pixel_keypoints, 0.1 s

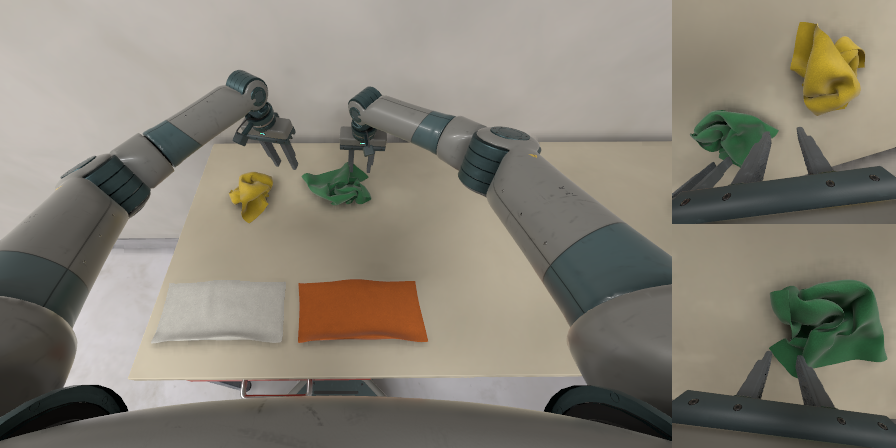R 79 -185 916, 2 39 92, -100 -5 4, 44. L -152 -186 847, 17 42 89, -93 -22 28, 48. Base. Head 0 55. Camera 1489, 0 -57 -82

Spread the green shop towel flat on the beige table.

R524380504532416503513415503 L435367502440405502459410502 B500500500
